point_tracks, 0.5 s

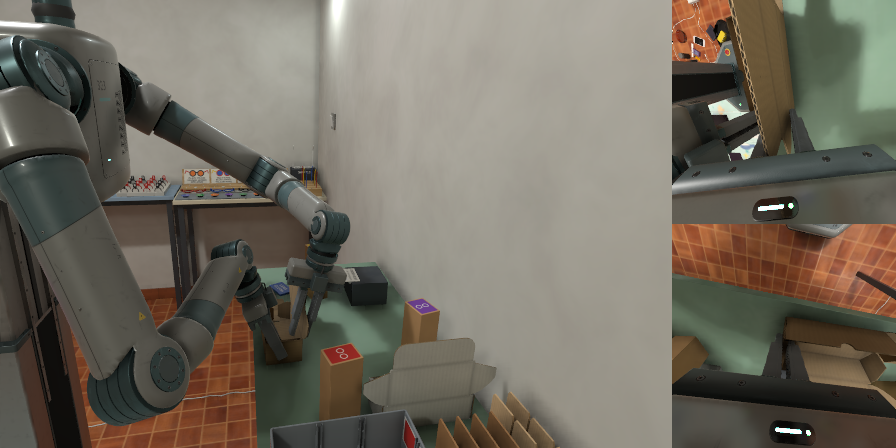R -129 296 962, 34 86 37, -25 -30 92, 7. L -85 247 967, -28 93 24, 93 20 32, 22. Base. Camera 619, 3 -95 -31
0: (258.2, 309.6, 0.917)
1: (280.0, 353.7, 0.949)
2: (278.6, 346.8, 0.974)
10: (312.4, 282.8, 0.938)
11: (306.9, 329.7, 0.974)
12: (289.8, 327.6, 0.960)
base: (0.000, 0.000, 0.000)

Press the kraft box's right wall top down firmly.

0: (258.1, 315.1, 0.923)
1: (279.5, 358.0, 0.957)
2: (278.4, 352.8, 0.976)
10: (311.8, 296.1, 0.938)
11: (306.6, 342.6, 0.974)
12: (289.6, 340.7, 0.960)
base: (-0.001, 0.000, -0.001)
